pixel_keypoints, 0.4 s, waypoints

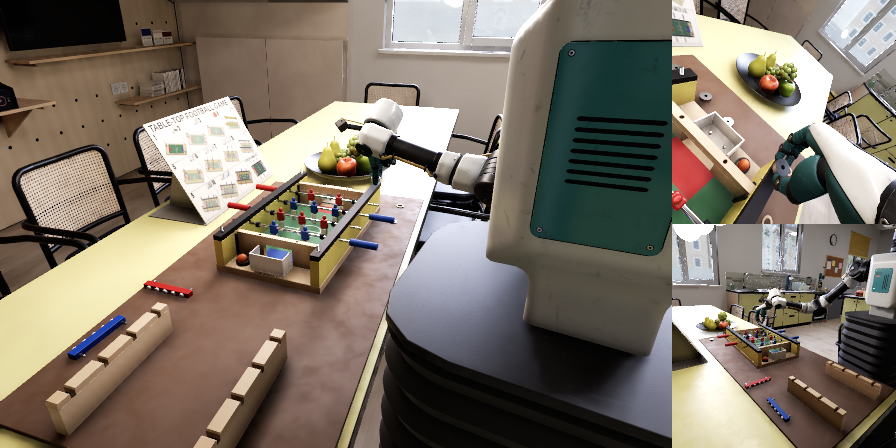R 109 -127 1194, -1 87 50, 14 -49 86, 16, tips 14 32 124, 24 63 125, 6 63 125, -10 43 56, -22 42 51. Base. Camera 1286, 0 -90 -45

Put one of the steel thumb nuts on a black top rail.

R538367502535432510541428493t502523492i497486495m500488494r500500500l500500500 B500500500
